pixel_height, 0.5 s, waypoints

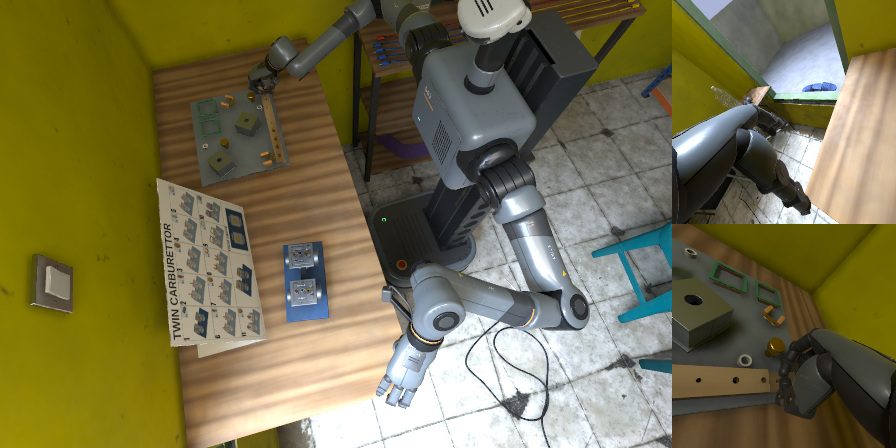R -296 1041 958, 0 100 -1, -96 0 29, 0, tips 17 37 108, 24 52 109, 6 44 71, -13 41 63. L 97 826 23, -1 100 0, 39 0 92, 96, tips 17 13 122, 29 -106 123, 6 -107 125, -18 -107 121. Base. Camera 1064, -3 92 39, 100 3 0

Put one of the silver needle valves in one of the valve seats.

R260096065499488499500t500502499i500498499m500500501r500500500 L395365239500501500500 B500500500
